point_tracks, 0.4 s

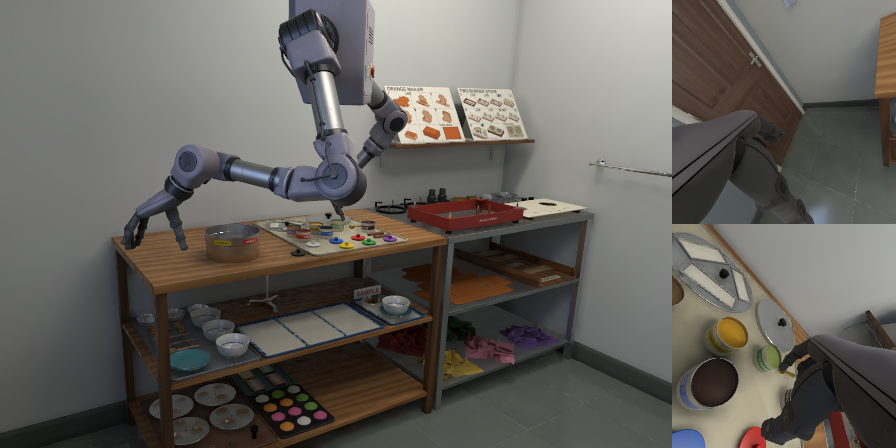R 21 -40 2213, 34 88 32, -12 -30 95, 46, tips 15 5 124, 24 87 126, 5 44 74, -11 40 66, -27 38 59. L -408 46 1266, -3 97 24, 99 6 -13, 96, tips 15 12 123, 26 -105 124, 5 -106 125, -16 -106 122, -40 -102 103. Base. Camera 593, 3 -97 -24
0: (330.0, 186.0, 2.174)
1: (341.2, 215.3, 2.182)
2: (339.1, 210.7, 2.244)
3: (0.015, 0.005, 0.124)
4: (0.024, 0.087, 0.126)
5: (0.005, 0.044, 0.074)
6: (-0.011, 0.040, 0.066)
7: (-0.027, 0.038, 0.059)
10: (155.3, 191.6, 1.237)
11: (182.0, 244.5, 1.258)
12: (134.3, 241.3, 1.274)
13: (0.015, 0.012, 0.123)
14: (0.026, -0.105, 0.124)
15: (0.005, -0.106, 0.125)
16: (-0.016, -0.106, 0.122)
17: (-0.040, -0.102, 0.103)
base: (0.000, 0.000, 0.000)

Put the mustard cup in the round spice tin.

0: (347.3, 186.3, 2.237)
1: (359.6, 214.3, 2.240)
2: (358.8, 209.7, 2.302)
4: (0.024, 0.088, 0.126)
10: (155.3, 191.6, 1.237)
11: (182.0, 244.5, 1.258)
12: (134.2, 241.2, 1.273)
